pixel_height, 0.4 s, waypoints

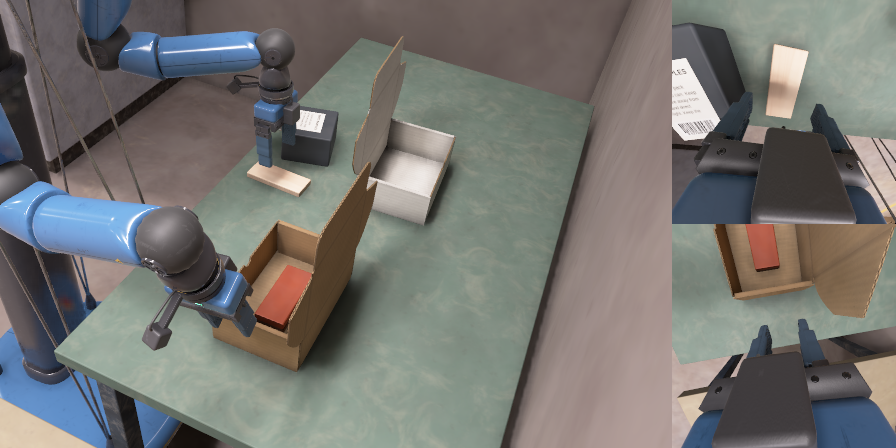R -79 725 578, 27 93 26, 91 -16 -38, 40. L -48 806 1101, 5 100 -4, -45 -1 -89, 85. Base. Camera 888, 6 67 74, 100 -9 0

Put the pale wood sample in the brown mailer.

R263340188500500498500 L276148082 B500500500
